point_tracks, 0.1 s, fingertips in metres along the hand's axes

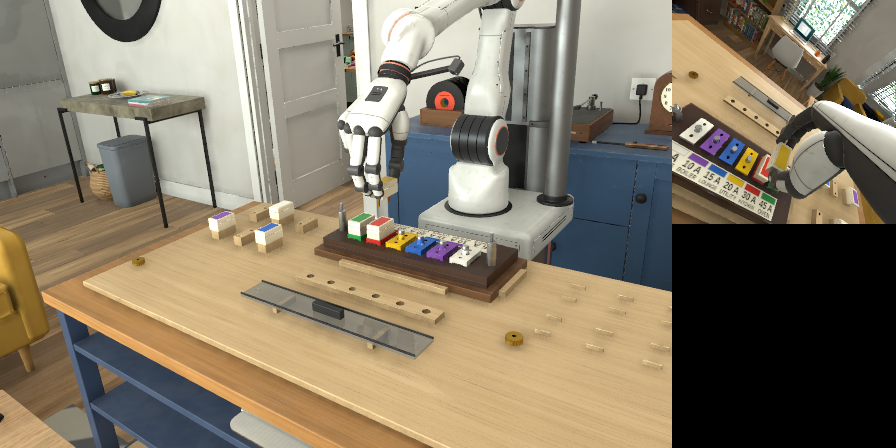R 91 -80 1115, 6 92 38, -62 34 -71, 48, tips 21 31 176, 34 100 178, 9 100 177, -15 60 80, -31 59 72. Base. Camera 1358, -7 -93 -37
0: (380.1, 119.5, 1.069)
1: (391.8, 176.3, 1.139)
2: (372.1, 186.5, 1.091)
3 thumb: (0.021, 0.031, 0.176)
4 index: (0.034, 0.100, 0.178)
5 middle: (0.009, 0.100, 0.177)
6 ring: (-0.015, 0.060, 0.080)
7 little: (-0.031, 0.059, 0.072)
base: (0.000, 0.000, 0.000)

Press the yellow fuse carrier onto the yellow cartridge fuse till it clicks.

0: (393.3, 137.3, 1.061)
1: (402.9, 194.7, 1.125)
2: (387.8, 203.3, 1.087)
3 thumb: (0.024, 0.062, 0.168)
4 index: (0.032, 0.084, 0.174)
5 middle: (0.009, 0.086, 0.173)
6 ring: (-0.015, 0.060, 0.079)
